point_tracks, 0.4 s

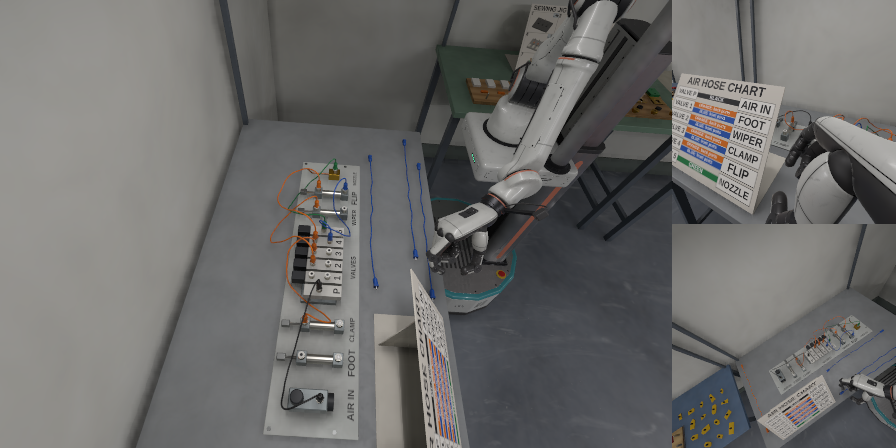R 298 132 878, -13 94 32, -97 -5 -23, 26, tips 24 33 154, 23 99 156, 9 62 105, -14 57 94, -30 55 85. Base. Camera 903, 6 -59 -80
0: (461.7, 230.7, 0.840)
1: (458.3, 274.1, 0.883)
2: (442.3, 273.8, 0.872)
3: (0.024, 0.033, 0.154)
4: (0.023, 0.099, 0.156)
5: (0.009, 0.062, 0.105)
6: (-0.014, 0.057, 0.094)
7: (-0.030, 0.055, 0.085)
base: (0.000, 0.000, 0.000)

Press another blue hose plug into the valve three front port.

0: (450.7, 249.5, 0.912)
1: (449.8, 288.9, 0.954)
2: (433.5, 287.4, 0.954)
3: (0.023, 0.033, 0.154)
4: (0.023, 0.100, 0.156)
